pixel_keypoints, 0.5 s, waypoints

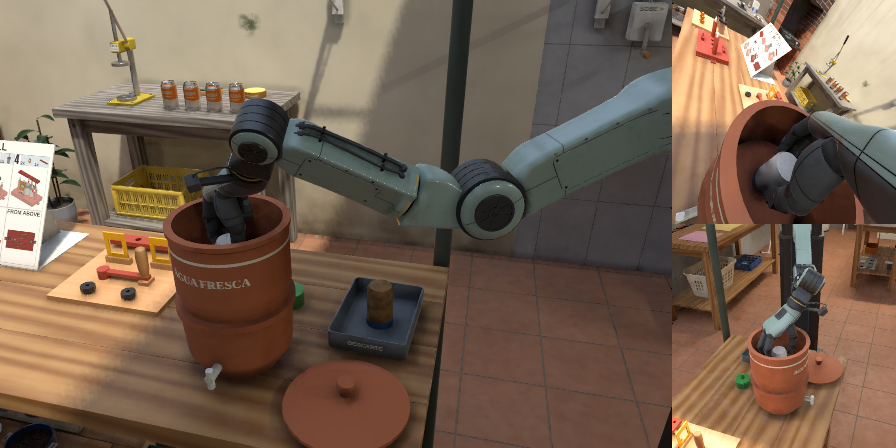R -179 38 939, 1 89 45, -51 -38 77, 55, tips 19 19 149, 31 93 150, 7 93 150, -13 52 67. Camera 681, -1 -89 -45

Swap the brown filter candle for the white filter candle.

R387433502415536522373527483t500499500i500501500m501500500r500497511
